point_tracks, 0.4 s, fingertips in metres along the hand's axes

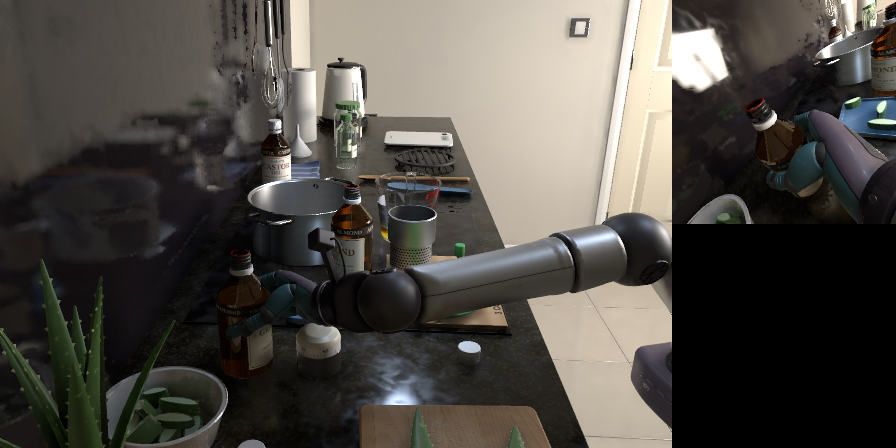R -139 128 893, -89 45 9, -12 -41 90, 58, tips 15 9 124, 21 81 125, 4 83 125, -12 85 121, -28 87 109. Base. Camera 520, 0 -93 -37
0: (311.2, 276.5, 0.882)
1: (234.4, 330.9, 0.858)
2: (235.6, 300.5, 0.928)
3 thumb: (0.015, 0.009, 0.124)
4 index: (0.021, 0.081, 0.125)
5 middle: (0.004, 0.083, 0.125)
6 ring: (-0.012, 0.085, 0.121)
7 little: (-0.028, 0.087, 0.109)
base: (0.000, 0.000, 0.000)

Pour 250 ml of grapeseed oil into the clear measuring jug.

0: (311.3, 276.2, 0.883)
1: (234.6, 327.5, 0.864)
2: (235.5, 302.9, 0.922)
3 thumb: (0.018, 0.048, 0.115)
4 index: (0.021, 0.059, 0.121)
5 middle: (0.005, 0.070, 0.123)
6 ring: (-0.012, 0.080, 0.121)
7 little: (-0.028, 0.085, 0.109)
